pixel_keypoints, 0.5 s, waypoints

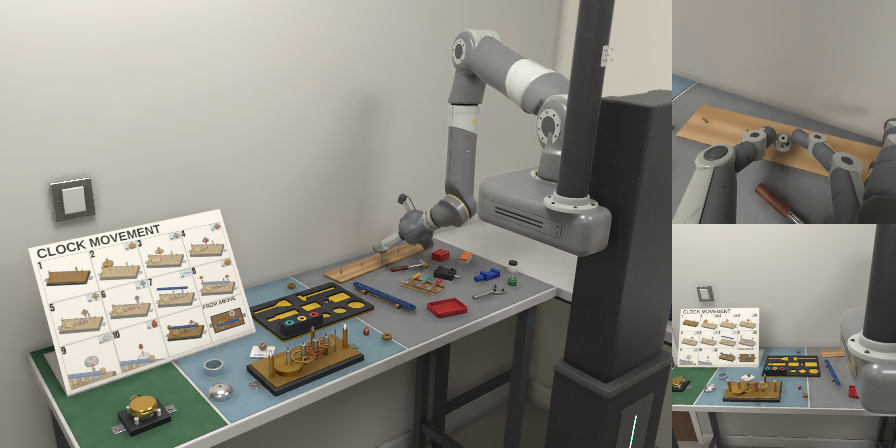R 140 58 1836, -66 37 66, 59 -30 75, 20, tips 0 -23 176, 30 125 157, 0 21 178, -30 125 157. Camera 1599, 0 -94 -34

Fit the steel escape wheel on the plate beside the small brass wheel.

R577509501544533503549528499t500505500i500500501m500495500r500500500
